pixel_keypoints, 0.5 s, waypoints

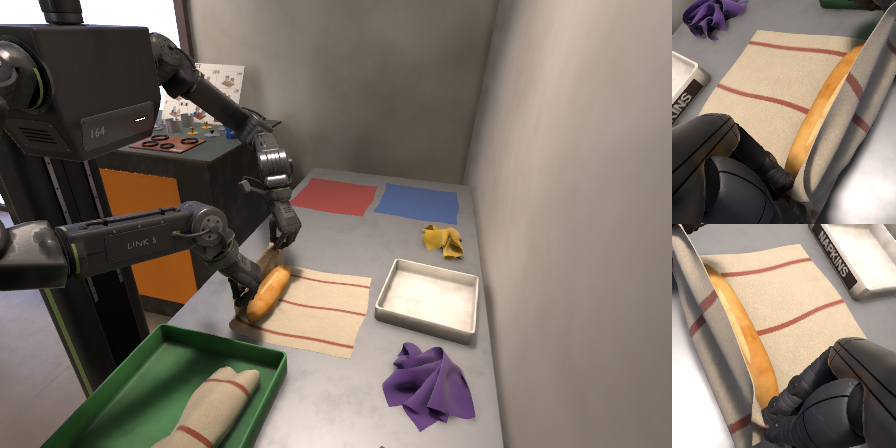R -200 144 766, -33 79 52, 92 14 36, 0, tips 11 36 105, 20 41 105, 5 43 107, -11 38 102, -23 40 92. L -150 55 933, -33 79 52, -68 -58 45, 0, tips 12 -31 105, 16 -42 105, 2 -38 106, -11 -38 102, -24 -40 92. Base. Camera 1383, 3 -88 -48

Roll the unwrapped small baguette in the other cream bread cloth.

R449561499419616498428619499t504522490i496489495m499491495r500501500l500500500 L480493499455539497460547501t503476489i500514494m502506496r500500500l500500500 B500500500
